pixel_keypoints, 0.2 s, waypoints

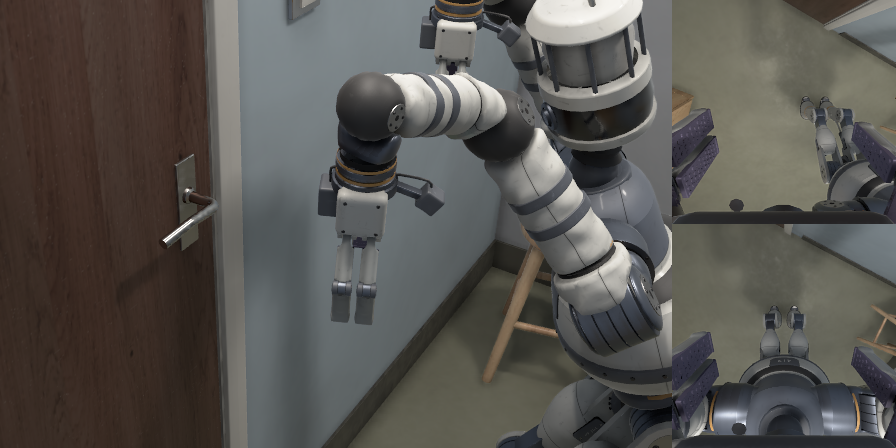R 157 -157 1366, -4 83 55, 13 -54 83, 120. L 23 66 1100, -5 79 61, 9 -60 79, 120. Camera 1775, 3 -83 -55

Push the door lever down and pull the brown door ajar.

R618214500607368499611301501 L505470513497522511494639538
